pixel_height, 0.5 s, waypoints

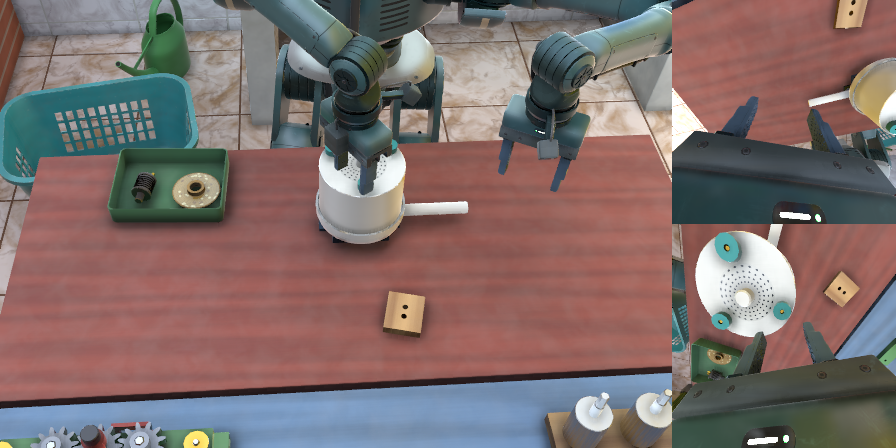R 36 846 776, 0 100 0, 60 0 -80, 52. L 299 827 762, 1 100 0, -90 1 43, 70. Base. Camera 1053, 1 78 62, 100 -1 0

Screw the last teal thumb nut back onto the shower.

R284195221500500500518 L529172226500499501500 B500500500
